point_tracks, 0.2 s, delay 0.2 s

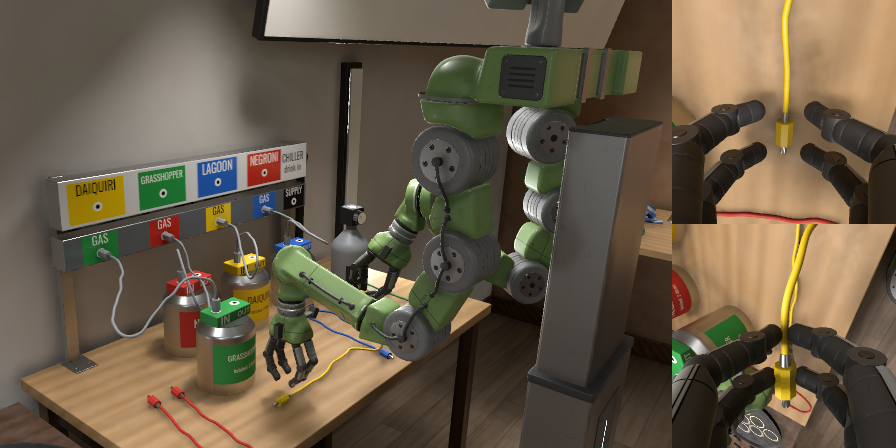R 63 150 1396, -49 81 31, 78 57 -26, 3, tips 18 -8 148, 18 10 148, -18 15 146, -18 -13 146. L -100 329 1367, -4 96 27, 80 19 -57, 28, tips 18 22 146, 18 -22 146, -18 -21 146, -18 21 146. Base. Camera 767, 4 -96 -28
0: (391.4, 247.2, 1.359)
1: (359.4, 287.2, 1.399)
2: (367.3, 293.3, 1.393)
3: (0.018, -0.008, 0.148)
4: (0.018, 0.010, 0.148)
5: (-0.018, 0.015, 0.146)
6: (-0.018, -0.013, 0.146)
10: (290.1, 323.3, 1.334)
11: (297.5, 377.3, 1.353)
12: (280.8, 370.1, 1.381)
13: (0.018, 0.022, 0.146)
14: (0.018, -0.022, 0.146)
15: (-0.018, -0.021, 0.146)
16: (-0.018, 0.021, 0.146)
base: (0.000, 0.000, 0.000)

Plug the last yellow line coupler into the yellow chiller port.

0: (391.1, 247.2, 1.359)
1: (359.6, 287.6, 1.399)
2: (366.7, 293.0, 1.393)
3: (0.018, 0.012, 0.137)
4: (0.018, -0.017, 0.133)
5: (-0.018, -0.008, 0.135)
6: (-0.018, 0.009, 0.135)
10: (289.1, 342.1, 1.341)
11: (293.8, 394.5, 1.364)
12: (282.0, 388.8, 1.385)
13: (0.018, 0.018, 0.145)
14: (0.018, -0.015, 0.144)
15: (-0.018, -0.016, 0.145)
16: (-0.018, 0.016, 0.145)
